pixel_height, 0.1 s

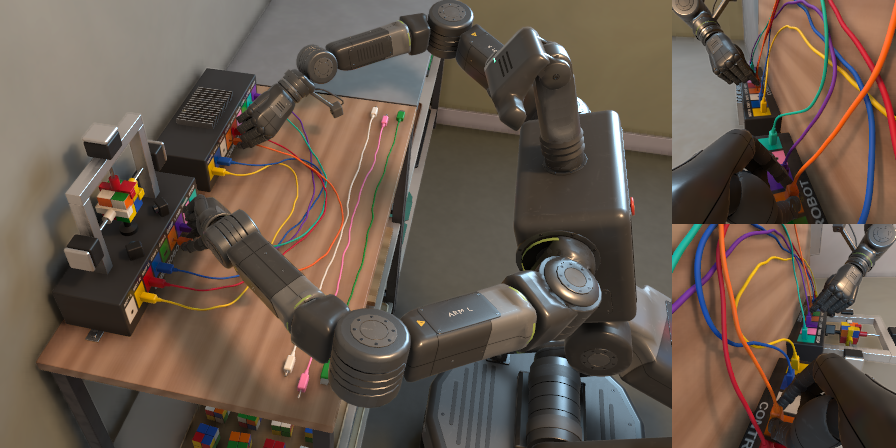R -196 883 1148, -74 65 14, -20 -2 -98, 2, tips 16 34 124, 16 58 125, 6 44 67, -10 42 59, -22 41 54. L -265 883 857, -72 67 18, -22 2 -98, 3, tips 16 -32 124, 16 -55 125, 6 -44 66, -10 -42 58, -22 -41 53. Base. Camera 930, 0 70 71, 100 0 0

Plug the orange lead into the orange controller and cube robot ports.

R240139046500500500498t501518494i502482493m500501499r500500500l501500500 L185238046500500500497t503469486i506530484m500500499r500500500l501499500 B500500500
